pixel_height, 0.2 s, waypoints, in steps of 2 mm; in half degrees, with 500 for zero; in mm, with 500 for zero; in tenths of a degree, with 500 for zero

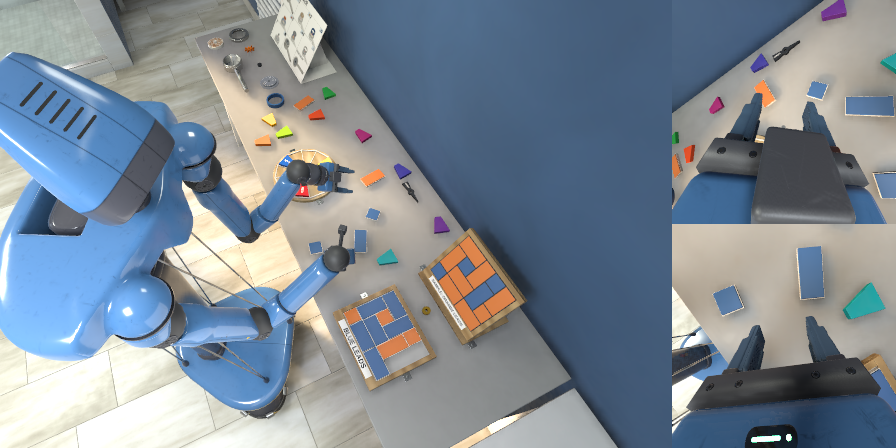R -4 1268 628, 7 88 47, 100 -9 1, 59. L 21 1168 871, 73 63 28, -9 49 -87, 59. Base. Camera 2178, -2 86 51, 100 2 0

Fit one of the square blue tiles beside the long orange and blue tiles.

R330246454503490505500 L346176506501499500500 B500500500
